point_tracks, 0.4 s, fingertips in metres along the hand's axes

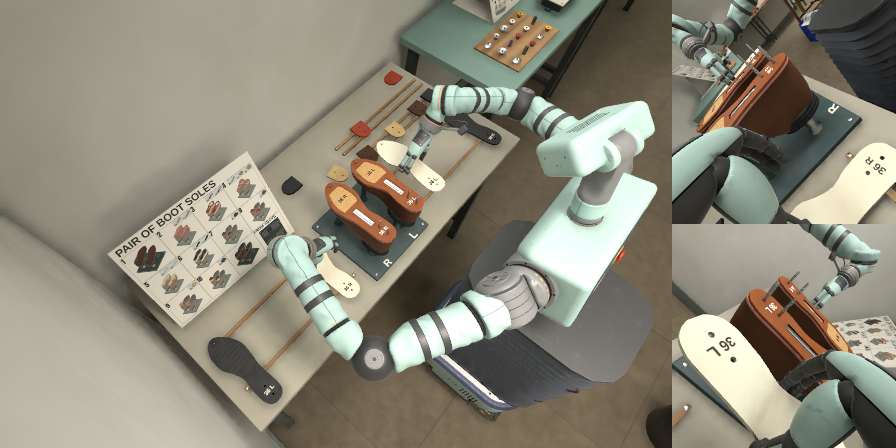R 226 -173 1224, 1 47 88, -73 60 -32, 53, tips 12 8 104, 17 71 105, 4 75 105. L -31 91 1114, 0 47 88, -68 65 -35, 63, tips 13 -1 105, 18 -77 105, 3 -77 105. Base. Camera 1158, -1 -47 -88
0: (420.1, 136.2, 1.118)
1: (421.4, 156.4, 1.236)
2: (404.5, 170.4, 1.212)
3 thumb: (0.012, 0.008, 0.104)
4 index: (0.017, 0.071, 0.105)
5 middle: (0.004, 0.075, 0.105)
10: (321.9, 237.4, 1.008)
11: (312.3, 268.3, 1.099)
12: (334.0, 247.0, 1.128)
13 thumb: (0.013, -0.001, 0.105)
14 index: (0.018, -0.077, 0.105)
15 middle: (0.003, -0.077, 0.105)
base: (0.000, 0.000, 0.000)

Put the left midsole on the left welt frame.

0: (407.6, 134.3, 1.043)
1: (407.8, 157.1, 1.159)
2: (394.3, 169.6, 1.139)
3 thumb: (0.012, 0.025, 0.102)
4 index: (0.018, 0.063, 0.106)
5 middle: (0.003, 0.065, 0.104)
10: (321.9, 237.3, 1.008)
11: (312.3, 268.3, 1.099)
12: (334.0, 247.0, 1.128)
13 thumb: (0.013, -0.001, 0.104)
